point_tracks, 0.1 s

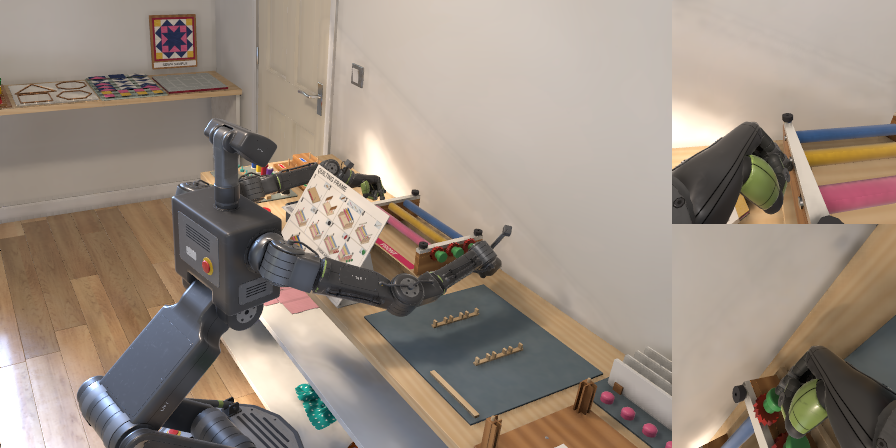R 446 87 2079, -21 -28 94, 69 63 35, 0, tips 21 44 80, 17 48 124, 6 43 74, -10 40 66, -22 39 59. L 163 -79 2366, 53 85 1, -75 48 -46, 0, tips 21 -44 80, 17 -47 124, 6 -43 74, -10 -40 66, -22 -38 60. Base. Camera 1857, 6 -90 -44
0: (495.9, 264.1, 1.966)
1: (477.0, 249.0, 2.075)
2: (481.0, 253.0, 2.082)
3: (0.021, 0.044, 0.080)
4: (0.017, 0.048, 0.124)
5: (0.006, 0.043, 0.074)
6: (-0.010, 0.040, 0.066)
7: (-0.022, 0.039, 0.059)
10: (363.3, 171.8, 2.364)
11: (379.3, 202.0, 2.361)
12: (383.4, 199.4, 2.371)
13: (0.021, -0.044, 0.080)
14: (0.017, -0.047, 0.124)
15: (0.006, -0.043, 0.074)
16: (-0.010, -0.040, 0.066)
17: (-0.022, -0.038, 0.060)
base: (0.000, 0.000, 0.000)

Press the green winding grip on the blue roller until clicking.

0: (494.5, 263.3, 1.970)
1: (475.8, 248.2, 2.079)
2: (479.8, 252.2, 2.086)
3: (0.021, 0.044, 0.081)
4: (0.017, 0.047, 0.124)
5: (0.006, 0.043, 0.075)
6: (-0.010, 0.040, 0.067)
10: (363.3, 171.8, 2.365)
11: (379.3, 202.0, 2.362)
12: (383.3, 199.4, 2.371)
13: (0.022, -0.044, 0.080)
14: (0.017, -0.048, 0.125)
17: (-0.022, -0.039, 0.060)
